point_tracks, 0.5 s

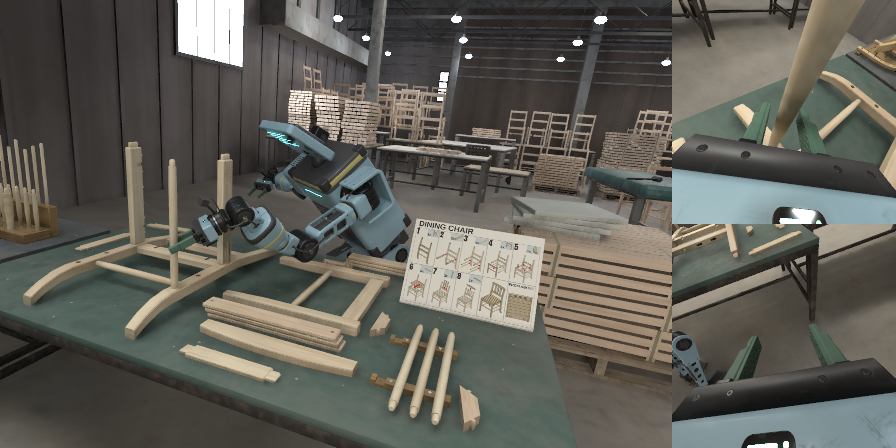R -485 -173 2425, -47 64 -61, -86 -20 47, 68. L -457 63 1148, -84 48 -24, -40 -28 87, 38. Base. Camera 1182, 8 -96 -26
0: (265.1, 182.3, 2.498)
1: (259.1, 195.2, 2.405)
2: (247.8, 192.8, 2.446)
10: (211.6, 224.9, 1.177)
11: (171.9, 242.1, 1.173)
12: (173.0, 248.8, 1.123)
base: (0.000, 0.000, 0.000)

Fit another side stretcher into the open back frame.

10: (222.2, 220.5, 1.186)
11: (183.1, 238.2, 1.182)
12: (184.9, 244.5, 1.132)
